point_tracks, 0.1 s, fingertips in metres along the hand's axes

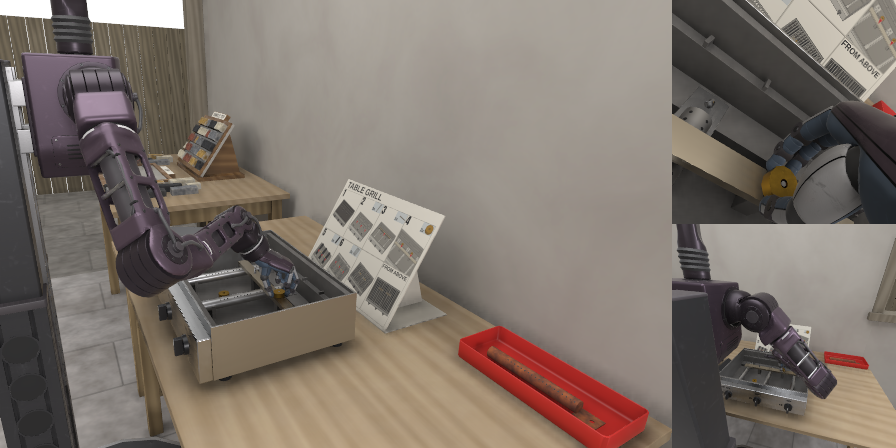R -132 155 1056, -3 95 31, 93 -9 36, 18, tips 10 24 104, 20 52 105, 5 57 105, -9 36 47, -18 35 43. Base. Camera 537, 3 -95 -31
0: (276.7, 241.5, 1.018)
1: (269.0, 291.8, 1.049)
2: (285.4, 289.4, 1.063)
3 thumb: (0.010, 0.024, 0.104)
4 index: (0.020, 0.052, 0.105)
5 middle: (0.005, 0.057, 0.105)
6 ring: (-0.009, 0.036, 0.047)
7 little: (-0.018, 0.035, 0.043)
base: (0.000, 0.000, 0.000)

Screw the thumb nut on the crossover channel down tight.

0: (277.6, 242.2, 1.016)
1: (268.5, 293.0, 1.045)
2: (287.5, 290.3, 1.060)
3 thumb: (0.010, 0.020, 0.104)
4 index: (0.020, 0.056, 0.105)
5 middle: (0.004, 0.061, 0.105)
